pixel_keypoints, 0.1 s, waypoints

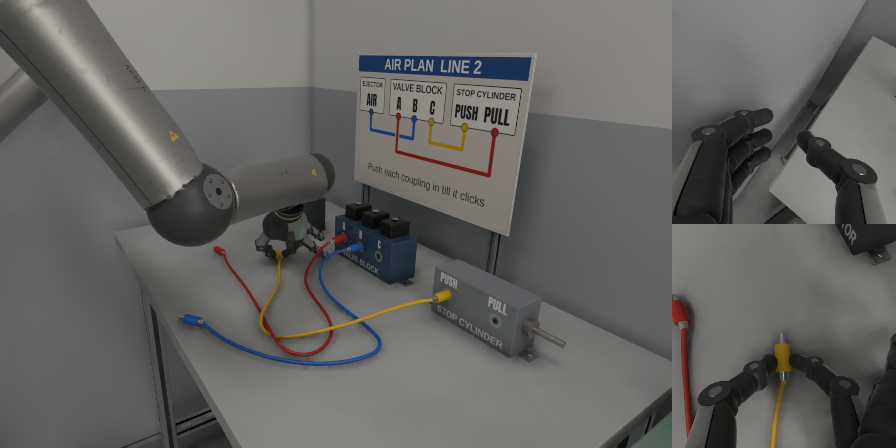R -126 64 1027, -20 60 78, 95 -9 31, 10, tips 0 -15 145, 23 101 130, 0 12 147, -23 99 132. L -512 -208 1184, 23 52 82, 92 15 -36, 24, tips 0 22 145, 23 -20 147, 0 -20 147, -23 -20 147. Base. Camera 431, 2 -94 -34

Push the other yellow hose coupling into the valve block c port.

R444478506434528507443526503t500532481i500490508m500454465r500491506 L272328500310380499294378501t500500500i500500500m500500500r500500500 B500500500
